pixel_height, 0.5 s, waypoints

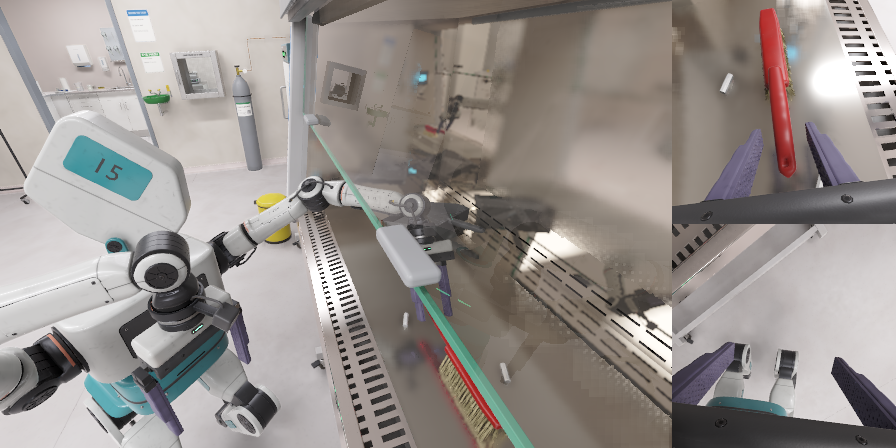R -227 481 316, 0 100 0, -53 0 -85, 128. L 207 558 538, 11 81 -57, -98 0 -19, 56. Camera 629, -2 49 87, 100 5 0

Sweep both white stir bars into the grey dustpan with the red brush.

L434322048498499500500
